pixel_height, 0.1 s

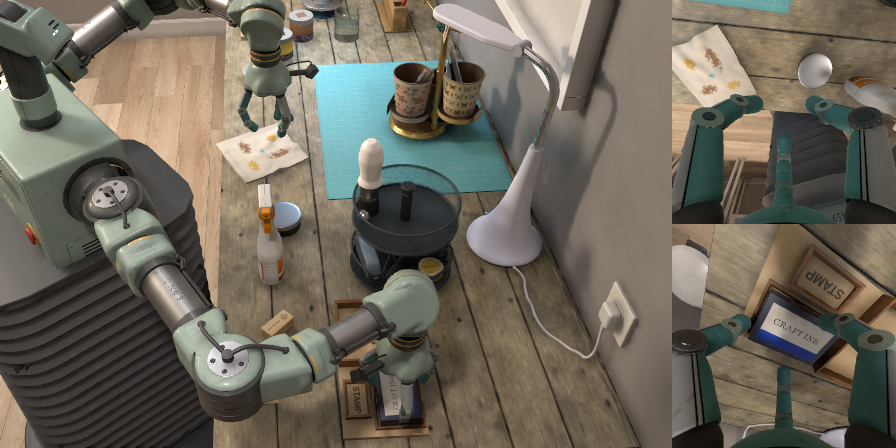R 111 1007 643, 0 100 0, -6 0 100, 81, tips 0 -48 146, 43 25 146, -43 24 146. L -135 839 1182, 0 100 0, 65 0 -76, 53, tips 0 35 147, 30 -17 147, -30 -17 147. Base. Camera 1065, 0 69 72, 100 0 0

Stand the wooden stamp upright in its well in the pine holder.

R400385069500500501479t500511500i490494500m510494500 L270122226500500500501t500500500i500500500m500500500 B500500500
